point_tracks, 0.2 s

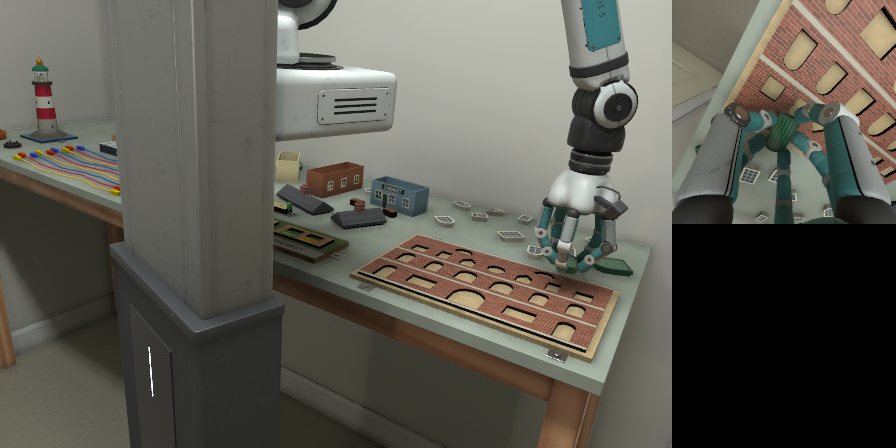R 382 56 871, -6 93 35, -61 -31 72, 35, tips 0 -27 146, 31 -10 146, 10 14 146, -19 26 146, -29 -10 146. Base. Camera 1244, 6 -94 -35
0: (582.8, 187.3, 0.829)
1: (582.2, 263.1, 0.851)
2: (551.1, 251.0, 0.891)
3: (0.000, -0.027, 0.146)
4: (0.031, -0.010, 0.146)
5: (0.010, 0.014, 0.146)
6: (-0.019, 0.026, 0.146)
7: (-0.029, -0.010, 0.146)
base: (0.000, 0.000, 0.000)

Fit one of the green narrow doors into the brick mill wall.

0: (583.7, 197.6, 0.781)
1: (578.7, 276.1, 0.807)
2: (555.4, 266.0, 0.838)
3: (0.000, -0.025, 0.145)
4: (0.027, -0.008, 0.145)
5: (0.009, 0.012, 0.145)
6: (-0.017, 0.023, 0.145)
7: (-0.026, -0.007, 0.144)
